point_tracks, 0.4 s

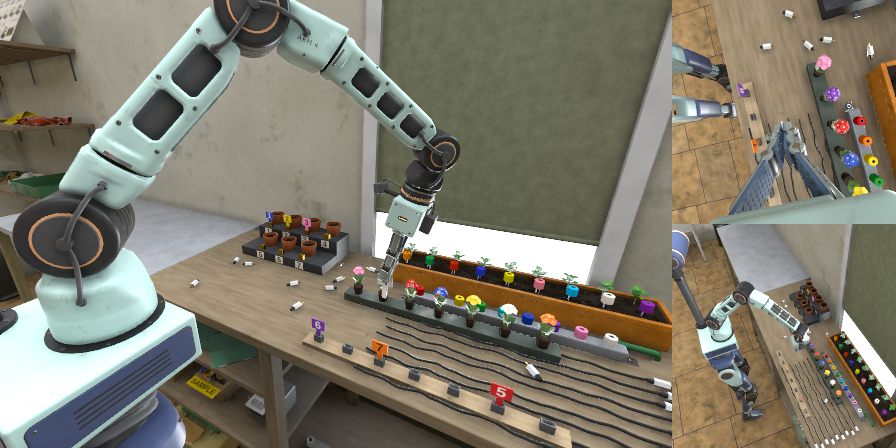R 111 106 692, -23 85 47, 48 -31 82, 2. Base. Camera 516, -1 -94 -35
0: (403.9, 224.6, 0.636)
1: (383.8, 273.5, 0.683)
2: (387.3, 269.1, 0.701)
base: (0.000, 0.000, 0.000)

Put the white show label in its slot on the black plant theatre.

0: (382.0, 206.7, 0.719)
1: (365.7, 251.0, 0.769)
2: (369.0, 247.8, 0.785)
